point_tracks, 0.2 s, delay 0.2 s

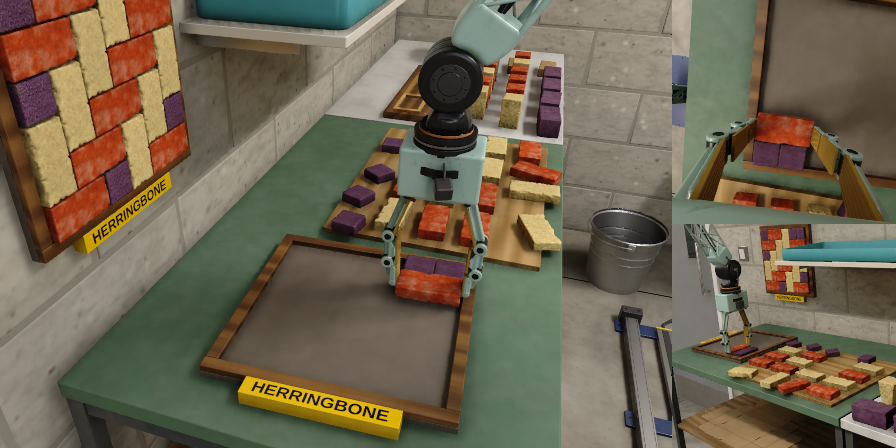R 156 86 960, 0 85 52, -96 -14 23, 105. Base. Camera 622, 1 -85 -52
0: (436.0, 212.7, 0.897)
1: (467.8, 281.5, 0.945)
2: (392.0, 269.2, 0.974)
base: (0.000, 0.000, 0.000)

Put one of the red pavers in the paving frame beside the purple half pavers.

0: (438.1, 214.7, 0.900)
1: (465.9, 282.6, 0.950)
2: (397.3, 271.3, 0.976)
